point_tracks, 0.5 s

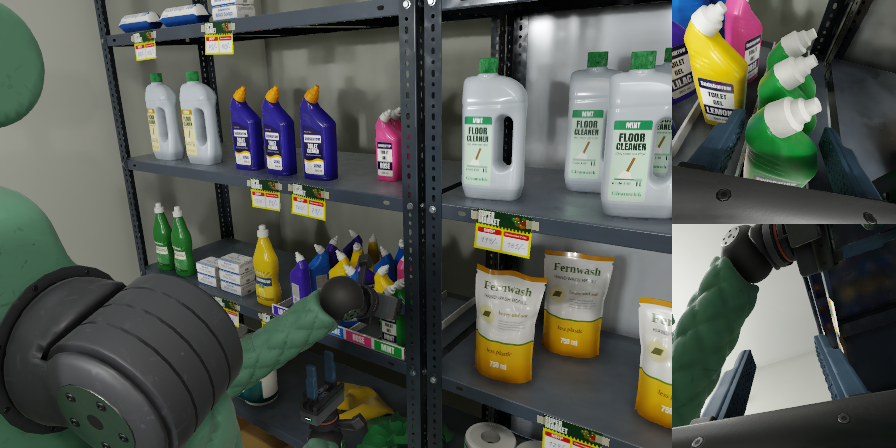R -35 307 1213, -5 -96 -29, 55 -27 79, 55. L 135 184 1238, 59 19 78, 77 14 -62, 69. Base. Camera 642, -6 -96 -29
0: (322.5, 409.5, 1.248)
1: (309.1, 370.9, 1.183)
2: (328.8, 354.8, 1.243)
10: (365.6, 301.0, 1.145)
11: (412.1, 310.0, 1.211)
12: (378.9, 300.6, 1.266)
base: (0.000, 0.000, 0.000)

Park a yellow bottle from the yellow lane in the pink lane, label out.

0: (307.3, 402.7, 1.274)
1: (293.4, 364.7, 1.210)
2: (313.4, 349.2, 1.269)
10: (340.1, 296.8, 1.120)
11: (389.6, 309.4, 1.182)
12: (356.3, 298.9, 1.241)
